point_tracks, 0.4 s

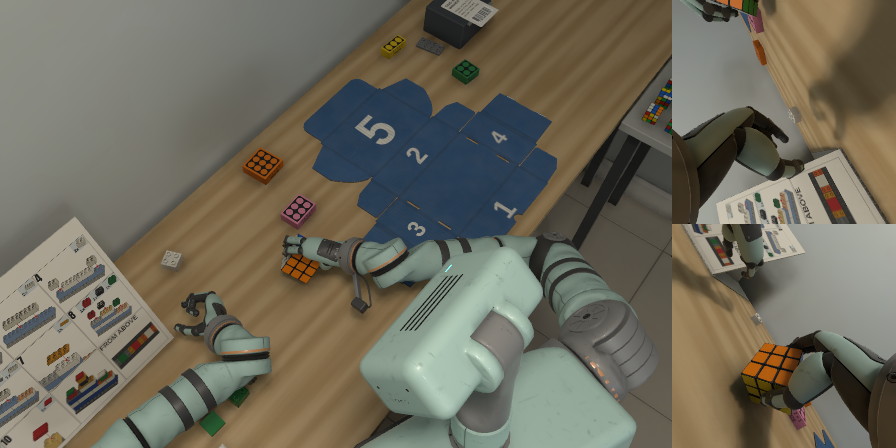R -62 64 1302, -38 20 91, -84 -48 -24, 50, tips 11 8 104, 20 70 105, 5 71 105. L -269 161 1221, -85 17 50, -14 83 -53, 18, tips 13 -18 104, 13 -61 105, 5 -36 62. Base. Camera 1185, -1 -54 -84
0: (325.2, 246.6, 1.193)
1: (317.7, 265.9, 1.310)
2: (286.0, 248.3, 1.293)
3: (0.011, 0.008, 0.104)
4: (0.020, 0.070, 0.105)
5: (0.005, 0.071, 0.105)
10: (235.5, 306.9, 1.161)
11: (179.5, 324.4, 1.210)
12: (185.2, 304.7, 1.231)
13: (0.013, -0.018, 0.104)
14: (0.013, -0.061, 0.105)
15: (0.005, -0.036, 0.062)
base: (0.000, 0.000, 0.000)

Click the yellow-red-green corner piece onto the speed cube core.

0: (339.4, 243.2, 1.212)
1: (319.1, 266.1, 1.319)
2: (297.1, 248.9, 1.305)
3: (0.016, 0.049, 0.091)
4: (0.018, 0.047, 0.101)
5: (0.005, 0.048, 0.099)
10: (235.6, 306.8, 1.161)
11: (179.6, 324.4, 1.210)
12: (185.3, 304.6, 1.231)
14: (0.012, -0.061, 0.105)
15: (0.005, -0.037, 0.062)
